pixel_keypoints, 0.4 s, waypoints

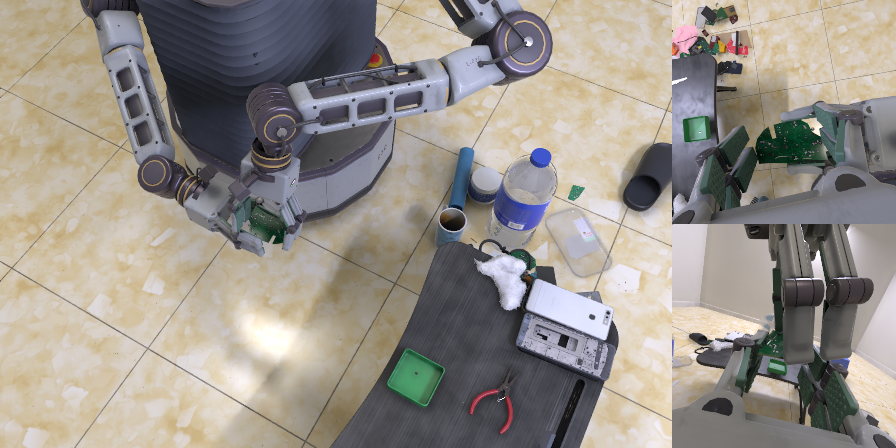R -129 13 1162, 86 44 -28, -52 74 -43, 51. L -121 7 1123, -12 74 66, -92 -33 19, 83. Camera 1500, -2 -50 -86

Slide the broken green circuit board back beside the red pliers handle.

R374465499436489498417527501 L434423500405492499454518501
